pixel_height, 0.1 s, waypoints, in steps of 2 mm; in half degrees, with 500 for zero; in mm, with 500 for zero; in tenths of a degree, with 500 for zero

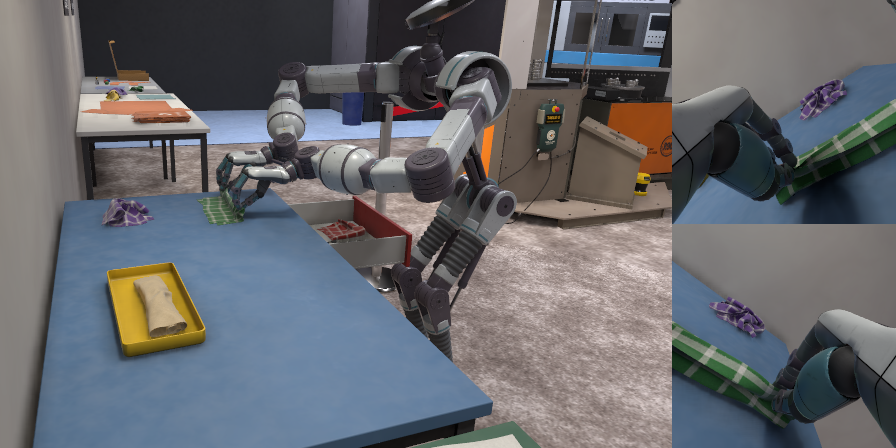R -359 535 1896, -54 84 -11, -78 -54 -31, 0, tips 20 47 154, 29 64 155, 6 61 154. L -273 535 1700, -50 84 -20, 78 54 32, 0, tips 21 -52 152, 32 -66 154, 5 -65 153. Base. Camera 1433, 1 33 94, 100 -4 0

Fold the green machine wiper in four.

R226188444499500503500t505536485i500475489m501492496 L242206444498500503500t503476489i498517492m501507496 B500501500
